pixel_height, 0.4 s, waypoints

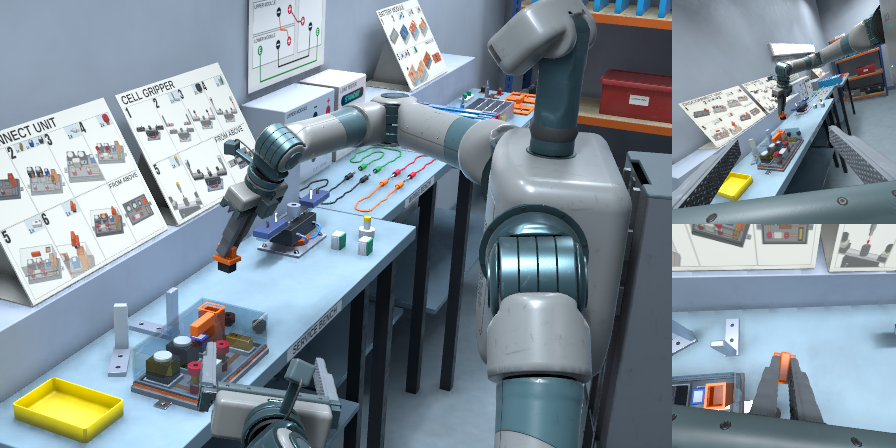R -181 711 1715, -39 88 27, 58 0 81, 13. L -64 595 1060, -11 7 99, 98 18 10, 128. Base. Camera 868, 2 36 93, 100 -4 0

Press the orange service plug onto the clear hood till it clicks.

R214272149500480500487 L264362273 B500500500
